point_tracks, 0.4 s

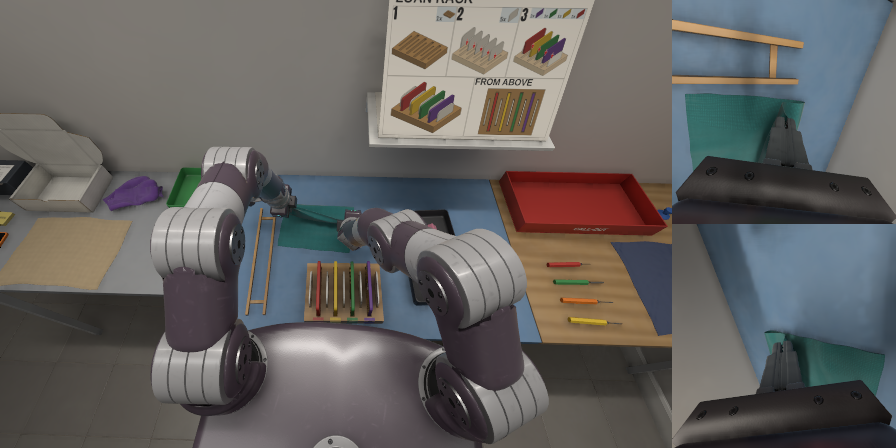R 53 -9 985, 4 -17 98, -6 98 17, 2. L -164 -53 999, 3 18 98, 8 -98 18, 2. Base. Head 5 57. Camera 1675, 0 -54 -84
0: (351.3, 226.8, 0.866)
1: (351.2, 217.0, 0.983)
2: (350.7, 223.5, 0.986)
10: (278.6, 198.1, 0.881)
11: (286.7, 204.2, 1.001)
12: (286.0, 210.6, 0.997)
base: (0.000, 0.000, 0.000)
head: (0.080, 0.998)

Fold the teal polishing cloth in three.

0: (352.3, 214.8, 0.828)
1: (351.5, 213.0, 0.948)
2: (351.1, 219.2, 0.948)
10: (276.5, 190.9, 0.850)
11: (284.5, 202.7, 0.968)
12: (283.6, 208.7, 0.962)
head: (0.081, 0.998)
